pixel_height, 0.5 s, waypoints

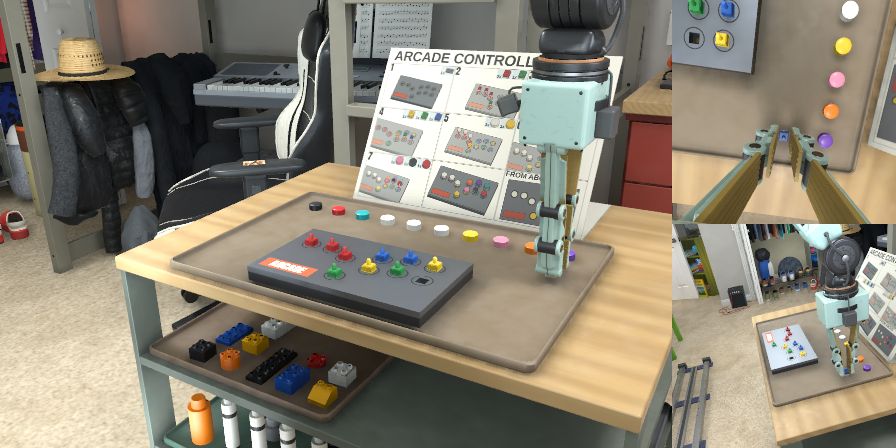R 282 379 834, 0 100 0, 56 0 83, 19. Camera 418, -1 36 93, 100 4 0

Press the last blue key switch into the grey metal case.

R553247048500501500481
